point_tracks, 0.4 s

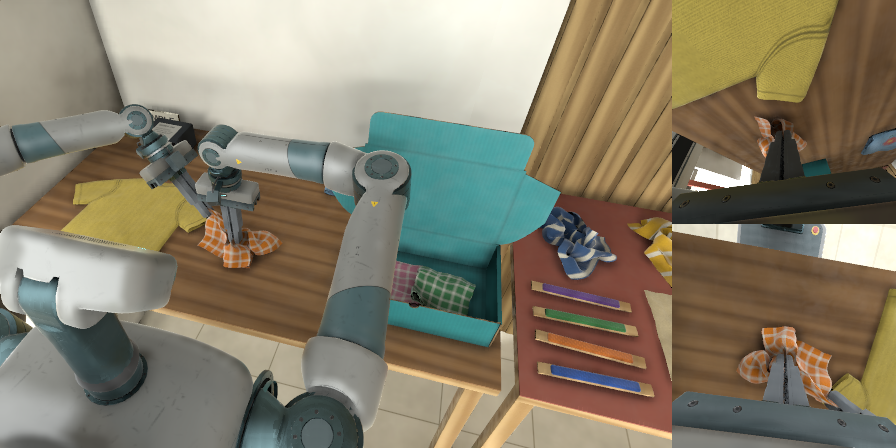R -242 30 1076, -4 71 70, -97 -19 14, 3. L -320 -33 1107, 51 77 39, 47 -63 62, 2. Base. Camera 840, 3 -71 -70
0: (228.4, 197.9, 0.992)
1: (239.0, 236.3, 1.074)
2: (230.0, 234.4, 1.078)
10: (174.2, 170.5, 1.061)
11: (208.6, 207.1, 1.114)
12: (202.8, 212.6, 1.100)
base: (0.000, 0.000, 0.000)

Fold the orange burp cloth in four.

0: (225.0, 201.3, 1.006)
1: (236.3, 239.0, 1.088)
2: (226.7, 237.0, 1.091)
10: (167.1, 173.7, 1.058)
11: (203.0, 208.3, 1.118)
12: (198.6, 213.5, 1.105)
